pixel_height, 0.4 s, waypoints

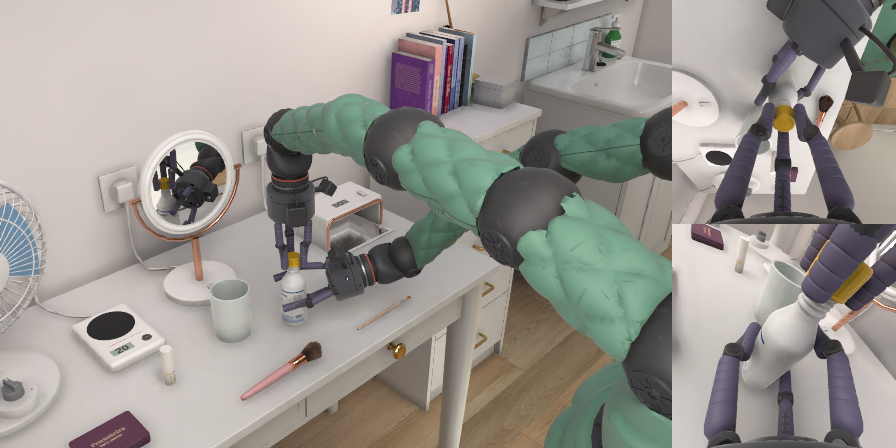R -96 733 1044, -95 21 -23, -30 -85 44, 60. L -78 645 1037, 0 100 -1, 96 0 -27, 26. Camera 787, 0 48 87, 100 0 0

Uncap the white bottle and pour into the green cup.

R282290068499500500494 L292248190500500500493
